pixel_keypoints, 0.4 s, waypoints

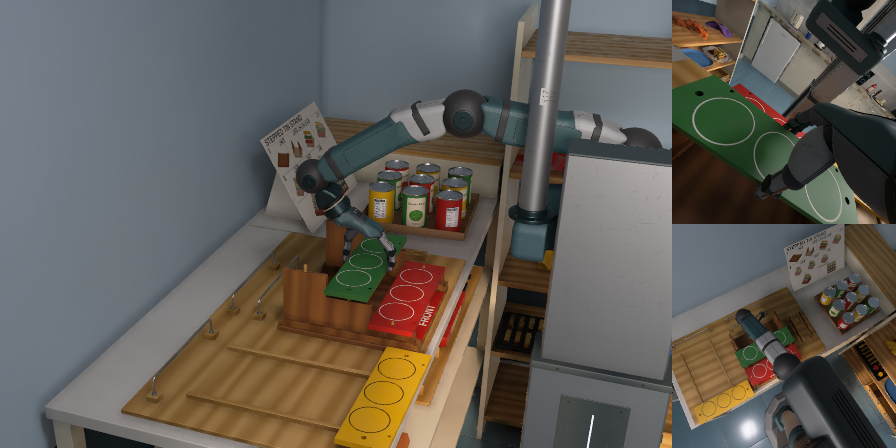R 72 82 1854, 5 87 49, 94 12 -32, 91, tips 15 -5 124, 21 101 125, 4 102 126. Base. Camera 969, 1 -91 -41

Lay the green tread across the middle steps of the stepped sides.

R529490501511553500551562503t503529501i499481503m499490500 B500500500
